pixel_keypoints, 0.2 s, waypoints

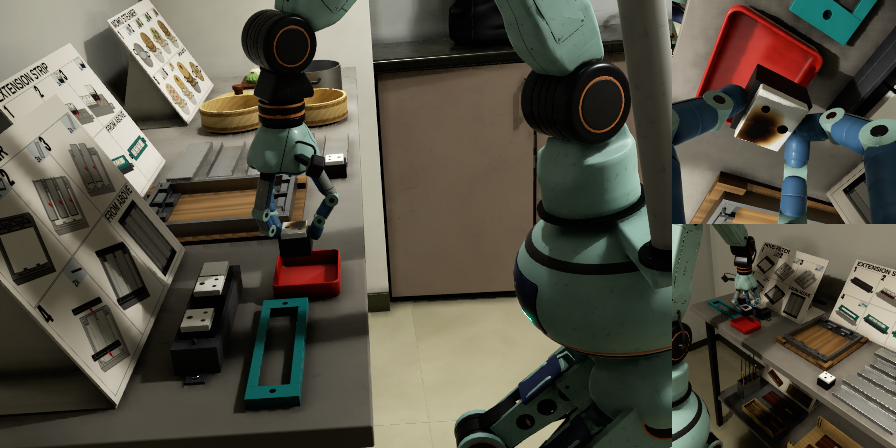R -66 8 1121, 2 92 38, -100 1 1, 30, tips 0 -36 146, 6 15 141, -7 15 141. Base. Camera 510, -9 -92 -38

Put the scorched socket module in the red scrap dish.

R457396517473520516448521516t500527489i489482490m511482490 B500501500
